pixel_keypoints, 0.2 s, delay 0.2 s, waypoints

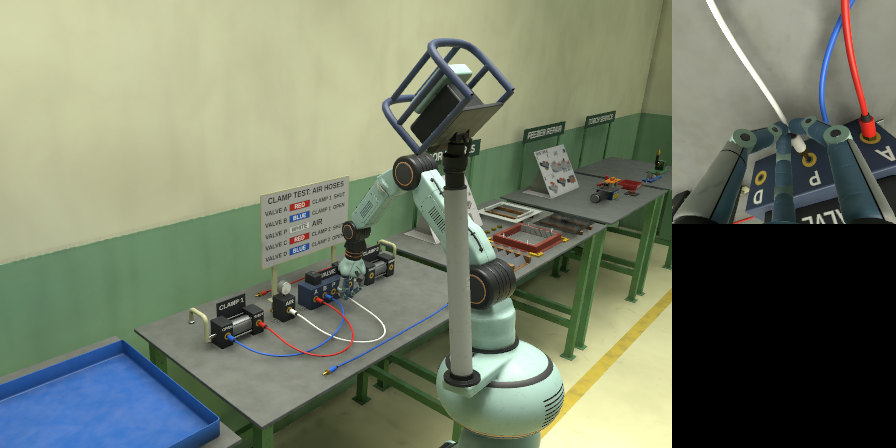R 46 251 1986, -9 92 38, -97 -17 19, 1, tips 0 -3 146, 11 8 146, -7 4 143. Base. Camera 932, 3 -95 -32

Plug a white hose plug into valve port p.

R514558502515605502506603503t500520486i477485483m519489486 B500500500
